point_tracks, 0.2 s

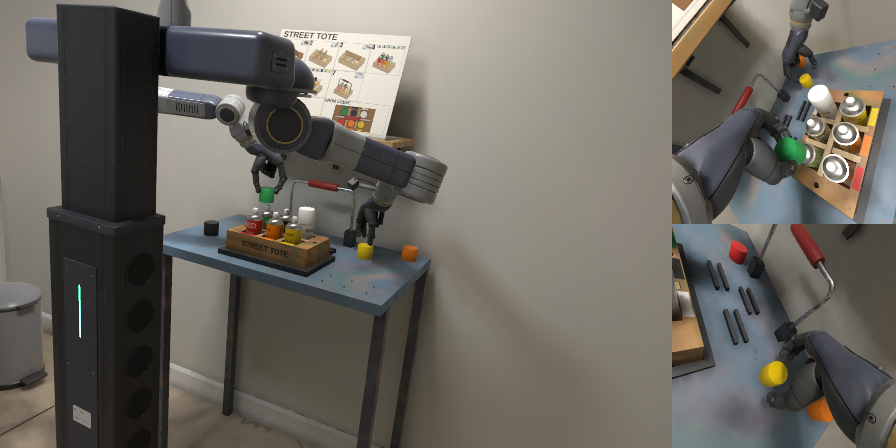R 87 37 1469, -10 96 25, -26 -27 93, 60, tips 15 9 124, 24 84 125, 6 84 125, -10 41 66, -22 39 60. L -192 -99 1424, -11 96 25, -90 1 -43, 33, tips 15 -21 124, 24 -69 125, 6 -70 125, -10 -42 56, -22 -41 51. Base. Camera 460, 11 -96 -25
0: (370.0, 195.3, 1.439)
1: (369.4, 239.8, 1.432)
2: (360.8, 231.7, 1.506)
3: (0.015, 0.009, 0.124)
4: (0.024, 0.084, 0.125)
5: (0.006, 0.084, 0.125)
6: (-0.010, 0.041, 0.066)
7: (-0.022, 0.039, 0.060)
10: (270.0, 145.1, 1.394)
11: (257.5, 187.6, 1.412)
12: (275.7, 188.0, 1.435)
13: (0.015, -0.021, 0.124)
14: (0.024, -0.069, 0.125)
15: (0.006, -0.070, 0.125)
16: (-0.010, -0.042, 0.056)
17: (-0.022, -0.041, 0.051)
base: (0.000, 0.000, 0.000)

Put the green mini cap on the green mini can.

0: (370.1, 195.2, 1.438)
1: (369.5, 239.8, 1.431)
2: (360.8, 231.6, 1.506)
5: (0.006, 0.085, 0.125)
7: (-0.021, 0.039, 0.060)
10: (272.0, 151.1, 1.398)
11: (262.0, 193.4, 1.419)
12: (275.4, 193.6, 1.436)
13: (0.018, -0.054, 0.113)
14: (0.022, -0.053, 0.120)
15: (0.005, -0.055, 0.119)
16: (-0.010, -0.043, 0.056)
17: (-0.022, -0.042, 0.051)
